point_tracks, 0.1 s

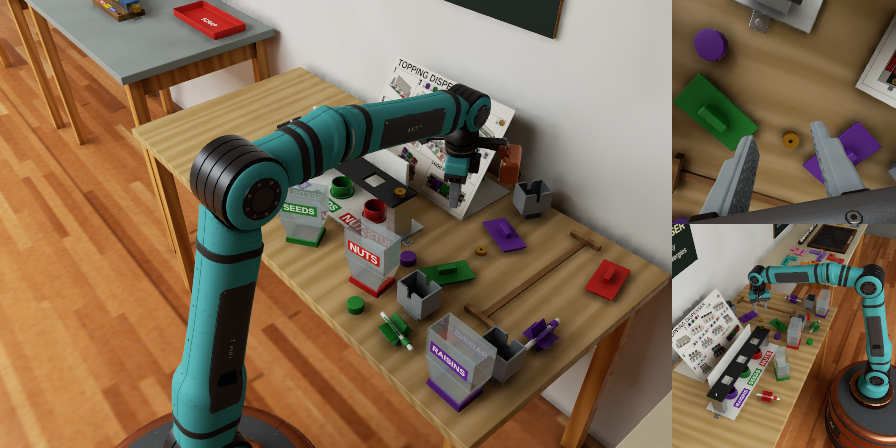R 271 -65 1380, 4 77 64, 29 -62 73, 43. Base. Camera 1000, -4 -77 -64
0: (459.1, 150.1, 1.303)
1: (452.0, 202.8, 1.357)
2: (456.0, 186.4, 1.403)
base: (0.000, 0.000, 0.000)

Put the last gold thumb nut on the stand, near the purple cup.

0: (477.0, 167.3, 1.312)
1: (471.9, 219.3, 1.365)
2: (470.0, 202.0, 1.413)
